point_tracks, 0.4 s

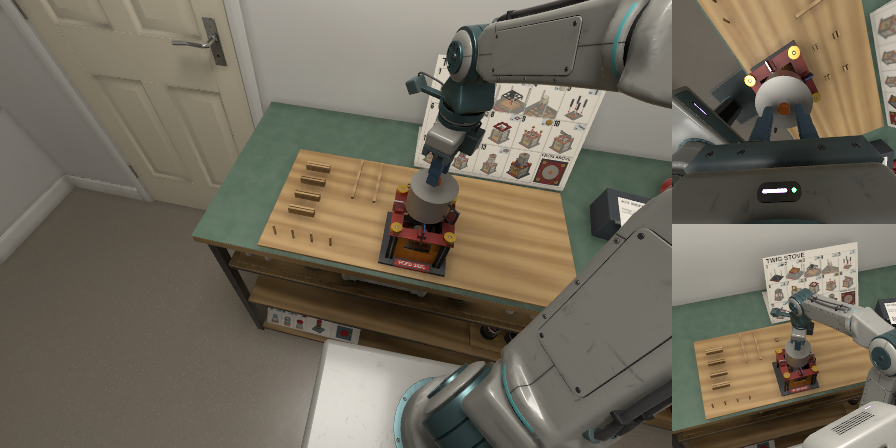R 193 -96 621, 0 58 81, 63 -64 45, 32. Camera 709, 0 -58 -81
0: (456.6, 118.6, 0.523)
1: (430.6, 179.9, 0.609)
2: (444.1, 164.2, 0.633)

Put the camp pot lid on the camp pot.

0: (442.9, 82.6, 0.498)
1: (417.9, 151.9, 0.584)
2: (432.5, 136.6, 0.608)
